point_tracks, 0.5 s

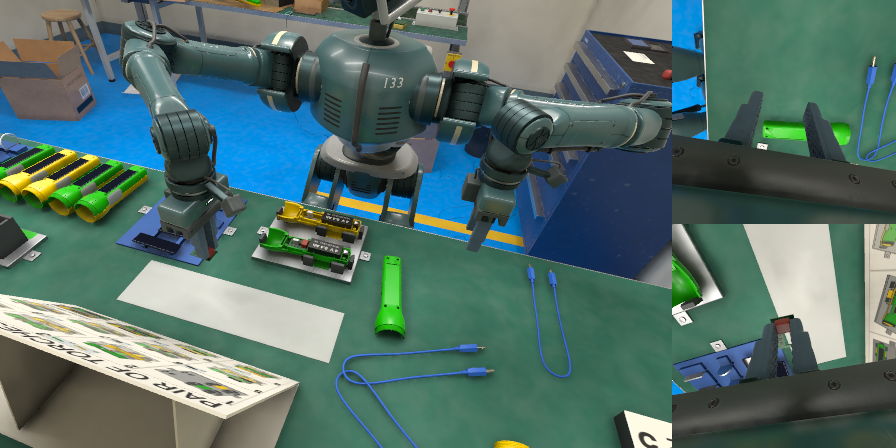R -220 38 623, -8 74 66, -35 60 -72, 15. L 245 19 651, -7 74 67, -26 64 -73, 44. Base. Camera 571, 6 -74 -67
0: (193.0, 188.5, 0.543)
1: (211.7, 238.8, 0.635)
2: (199.3, 252.1, 0.610)
10: (497.3, 178.1, 0.571)
11: (472.9, 245.7, 0.628)
12: (472.6, 222.1, 0.674)
base: (0.000, 0.000, 0.000)

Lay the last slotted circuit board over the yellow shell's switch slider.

0: (270.9, 158.1, 0.616)
1: (277.4, 207.5, 0.707)
2: (270.6, 217.1, 0.685)
10: (497.2, 178.2, 0.571)
11: (472.9, 245.8, 0.628)
12: (472.6, 222.1, 0.674)
